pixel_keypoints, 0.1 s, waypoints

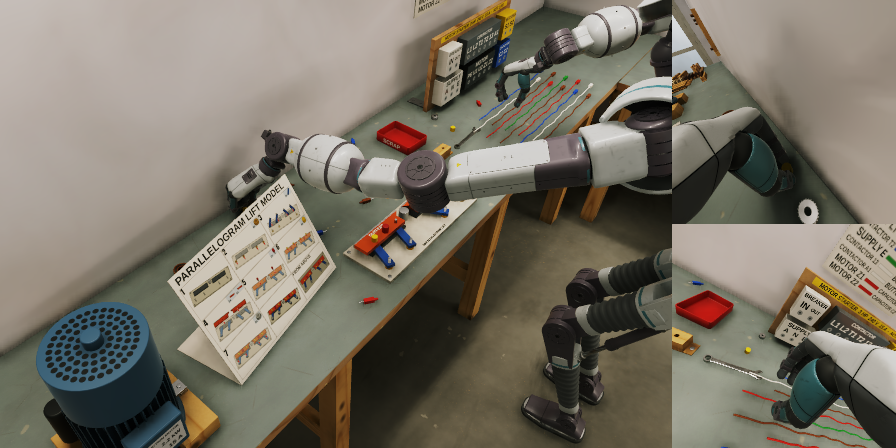R 603 -433 1880, -1 75 66, -62 -52 58, 39, tips 21 28 153, 34 87 155, 9 88 154. L -284 -56 1656, -14 57 81, 83 -38 41, 6, tips 22 -37 154, 24 -73 156, 8 -54 93. Base. Camera 1085, 0 -74 -67

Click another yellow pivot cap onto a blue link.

R680264500680318499664306502t500500500i500500500m500500500 L407435501408471500404474502t501485495i502513495m500501496 B500500500
